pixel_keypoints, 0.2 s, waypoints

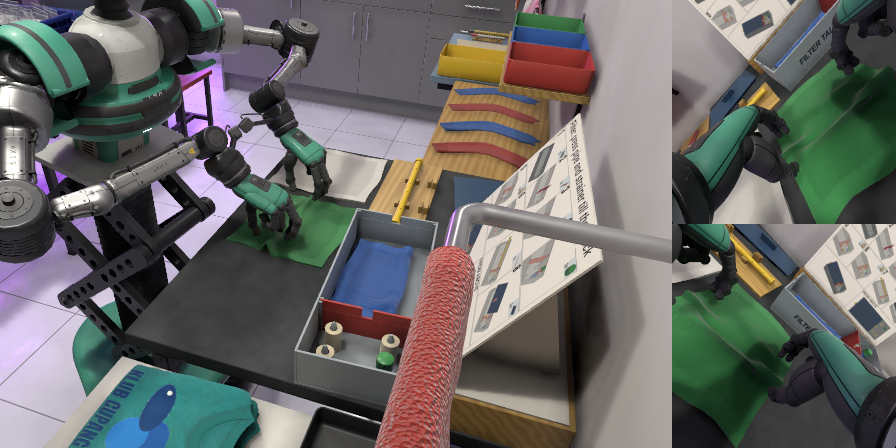R -126 14 1061, -1 82 57, 99 8 -10, 49, tips 15 14 125, 24 77 125, 6 78 125, -10 40 66, -21 39 59. L -70 -77 1200, -1 84 55, -87 -28 41, 48, tips 15 -14 125, 23 -77 125, 7 -78 125, -10 -40 66, -21 -39 59. Base. Camera 664, 4 -82 -57

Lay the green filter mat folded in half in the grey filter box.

R438432496424506496454511498t500502500i500497500m500497500r500500500l501500500 L470375498459443498481453500t500498500i500503500m500503500r500500499l500500500 B500500500
